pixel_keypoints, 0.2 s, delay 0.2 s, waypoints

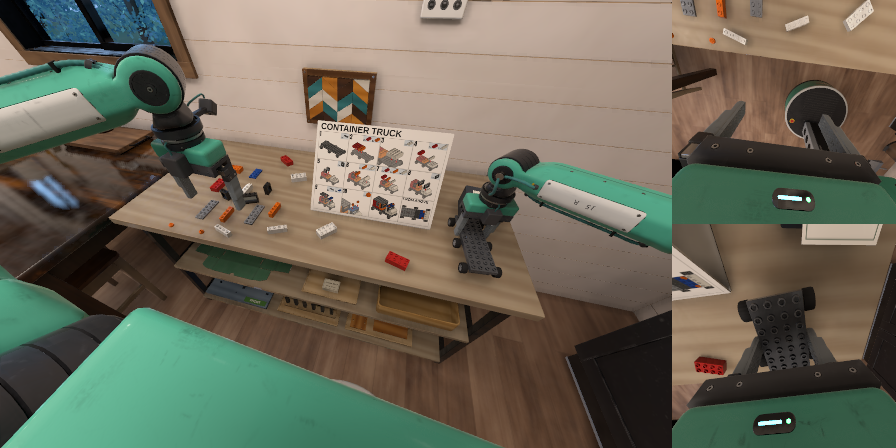R 384 23 636, 1 68 73, 98 12 -13, 63. L -250 -55 460, 0 68 73, 95 22 -21, 110. Base. Head 18 47. Camera 566, 0 -68 -73

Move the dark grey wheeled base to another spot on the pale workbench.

R661457516627498525653511503 L350376500405468501353449500
